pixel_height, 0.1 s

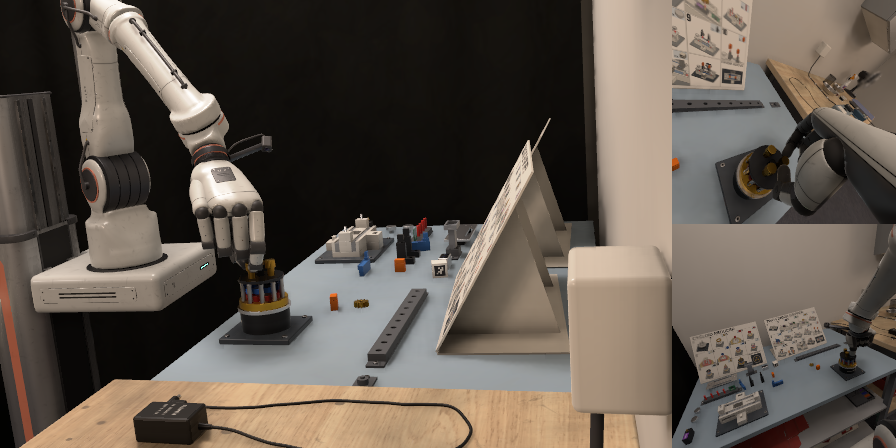R -173 313 1277, 3 100 -5, 36 -6 -93, 5, tips 21 48 154, 25 85 157, 9 64 89, -14 60 80, -31 60 72. Base. Camera 424, -2 19 98, 100 9 0

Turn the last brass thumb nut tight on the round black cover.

R249271111500495500499t500500500i500500500m500499500r500500500l501500500 B500500500
